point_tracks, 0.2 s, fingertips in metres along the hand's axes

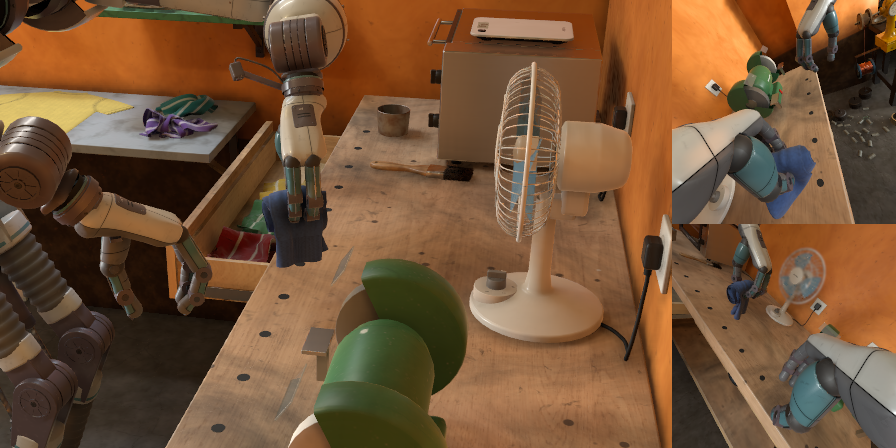R -231 98 1246, 8 90 44, 97 -18 19, 43, tips 21 26 153, 30 90 155, 6 90 155. L -61 -30 1503, -3 88 48, -22 -48 85, 18, tips 22 -40 152, 30 -79 154, 6 -78 154. Base. Camera 1614, 1 -91 -42
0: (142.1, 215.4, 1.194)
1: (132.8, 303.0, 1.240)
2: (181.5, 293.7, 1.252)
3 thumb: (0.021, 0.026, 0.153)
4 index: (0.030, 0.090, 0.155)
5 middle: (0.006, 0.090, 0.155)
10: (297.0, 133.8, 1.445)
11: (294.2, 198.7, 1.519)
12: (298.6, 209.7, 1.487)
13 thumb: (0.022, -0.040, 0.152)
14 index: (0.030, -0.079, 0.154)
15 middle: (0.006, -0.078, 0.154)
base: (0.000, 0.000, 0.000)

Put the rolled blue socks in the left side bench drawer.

0: (142.1, 215.5, 1.194)
1: (132.6, 303.1, 1.240)
2: (181.6, 293.8, 1.252)
3 thumb: (0.021, 0.027, 0.153)
10: (297.3, 133.0, 1.448)
11: (295.3, 200.0, 1.515)
12: (298.0, 206.6, 1.496)
13 thumb: (0.022, -0.043, 0.152)
14 index: (0.030, -0.077, 0.153)
15 middle: (0.006, -0.077, 0.154)
